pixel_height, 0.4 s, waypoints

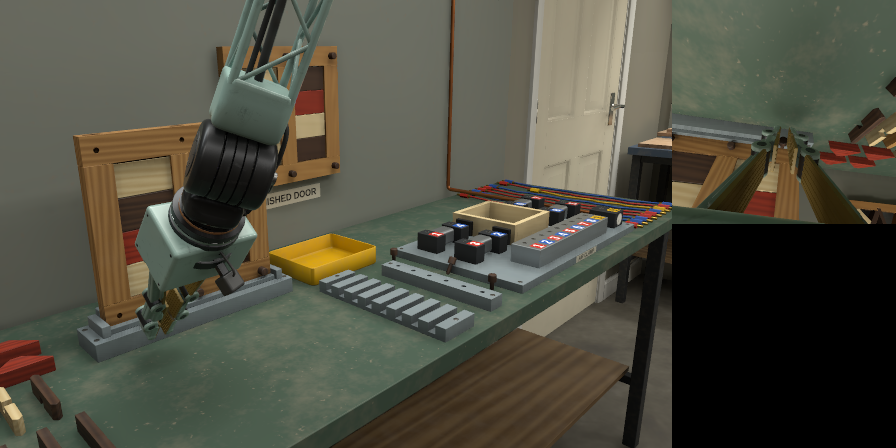R -277 366 768, -46 77 45, -71 -2 -70, 14. Base. Camera 412, -1 28 96, 100 3 0

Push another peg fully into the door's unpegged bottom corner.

R137326039508504505494 B500500500
